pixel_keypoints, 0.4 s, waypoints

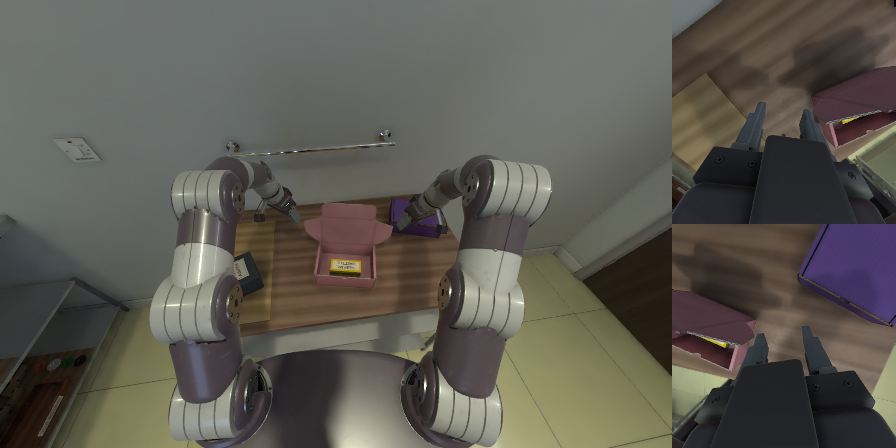R 247 -3 787, -23 45 86, 88 -28 38, 50. L -158 -27 811, 26 49 83, 80 38 -47, 50. Base. Head 0 48. Camera 756, 0 -67 -75

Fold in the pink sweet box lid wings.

R589467505561498505576490505 L440456503463491503449480503 B500500500
